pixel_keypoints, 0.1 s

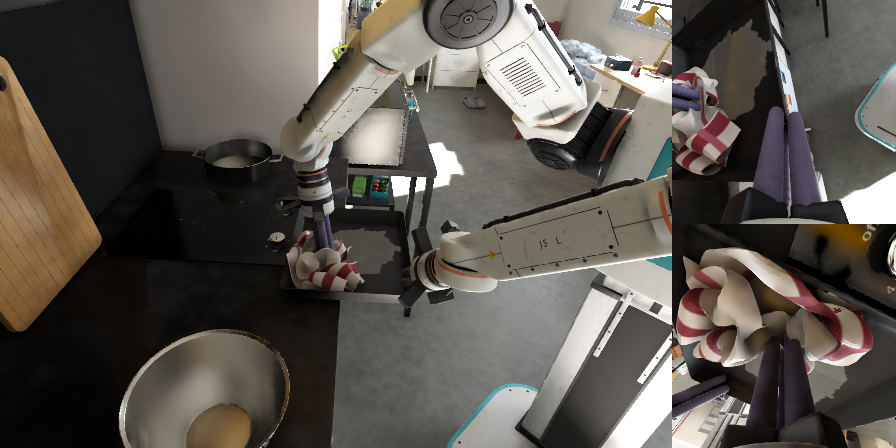R -23 59 893, 14 91 39, -90 -4 44, 9. L 146 110 824, -19 23 95, 95 28 12, 9. Camera 570, 3 -83 -56

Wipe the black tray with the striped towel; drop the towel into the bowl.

R495472466507551468498550465 L595568499575581499566577500
